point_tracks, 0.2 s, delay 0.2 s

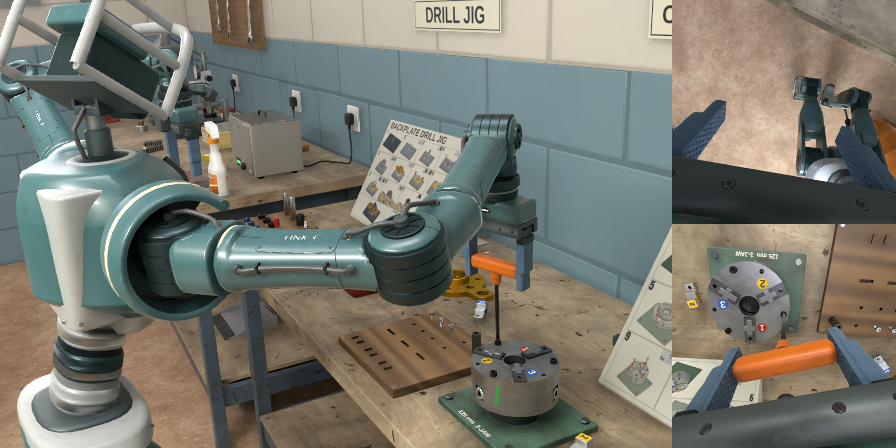R 238 74 1072, 9 94 32, -65 -19 74, 83. L -310 -121 1482, 8 95 31, 54 22 -81, 110. Base. Camera 628, -7 -95 -31
0: (494.2, 195.7, 1.034)
1: (524.9, 281.7, 1.033)
2: (468.3, 265.0, 1.110)
10: (175.7, 105.7, 1.446)
11: (196.2, 169.0, 1.430)
12: (172.7, 159.4, 1.535)
base: (0.000, 0.000, 0.000)

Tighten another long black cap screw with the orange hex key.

0: (508.4, 181.2, 1.010)
1: (537.8, 267.7, 1.016)
2: (481.6, 254.6, 1.080)
10: (175.7, 105.6, 1.446)
11: (196.2, 169.0, 1.429)
12: (172.7, 159.4, 1.535)
